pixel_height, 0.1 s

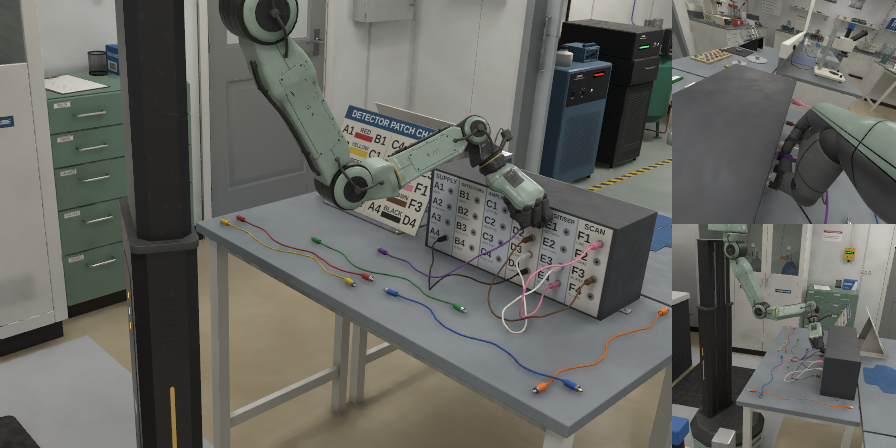R 482 660 1680, 30 93 23, 60 1 -80, 0, tips 20 42 128, 24 67 131, 8 54 76, -13 51 67. Base. Camera 831, 2 37 93, 100 -4 0

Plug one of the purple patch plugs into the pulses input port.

R530224171500500500501t502504498i501495497m500500500r500500500 B500500500
